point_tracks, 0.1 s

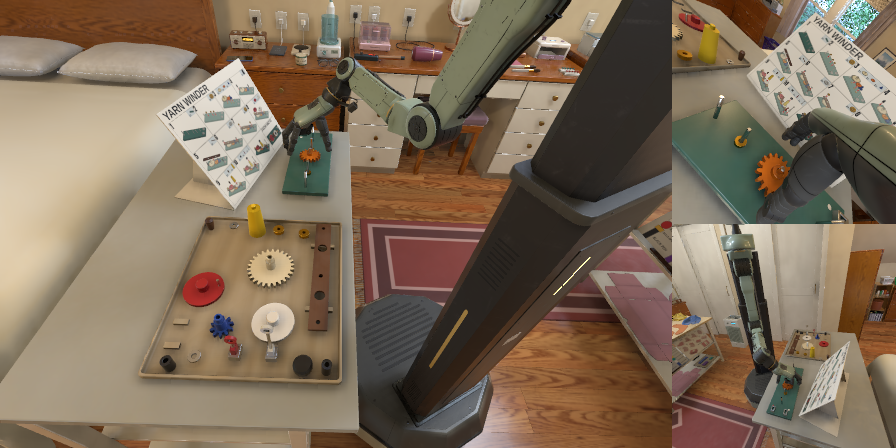R -90 -250 1052, -7 71 70, -98 8 -19, 110, tips 19 -10 148, 30 119 151, 8 119 150, -13 48 79. Base. Camera 630, 5 -71 -70
0: (308.2, 112.3, 0.968)
1: (327.2, 146.3, 1.064)
2: (287.7, 147.9, 1.039)
3: (0.019, -0.010, 0.148)
4: (0.030, 0.119, 0.151)
5: (0.008, 0.119, 0.150)
6: (-0.013, 0.048, 0.079)
base: (0.000, 0.000, 0.000)

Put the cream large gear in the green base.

0: (306.2, 112.6, 0.938)
1: (323.4, 148.1, 1.031)
2: (287.9, 148.8, 1.012)
3: (0.019, 0.001, 0.149)
4: (0.031, 0.111, 0.150)
5: (0.008, 0.109, 0.150)
